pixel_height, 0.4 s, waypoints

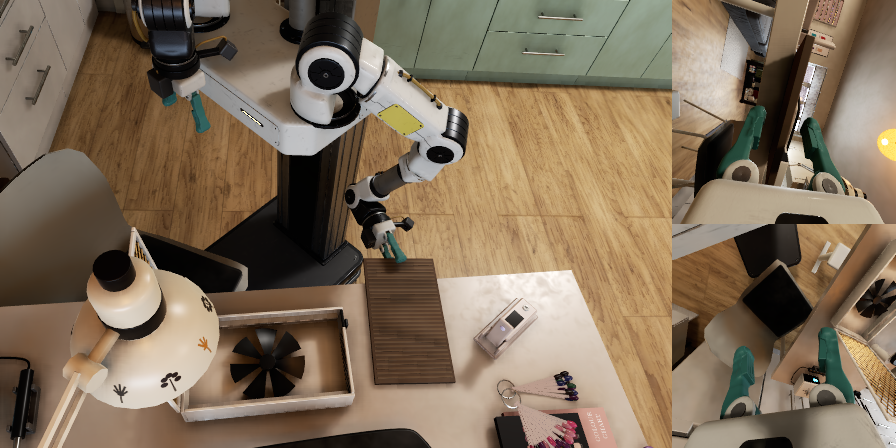R -195 626 664, 0 100 0, 74 0 -67, 72. L 226 981 607, 39 2 -92, 0 -100 -2, 40. Camera 984, 7 81 58, 100 -9 0

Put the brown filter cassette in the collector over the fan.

R185110358500500500500 L399269004498500499500
